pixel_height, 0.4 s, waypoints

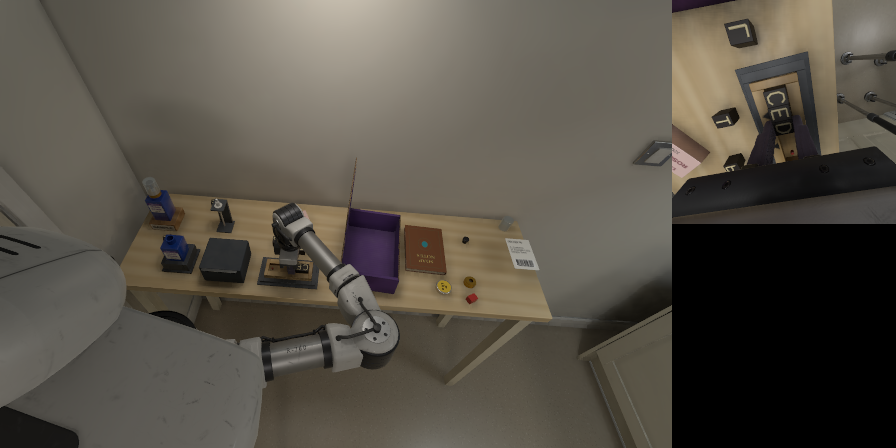R -83 883 548, 0 100 0, -5 0 -100, 25. Base. Camera 927, 4 78 63, 100 -6 0

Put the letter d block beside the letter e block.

R291265042500500500515 B500500500
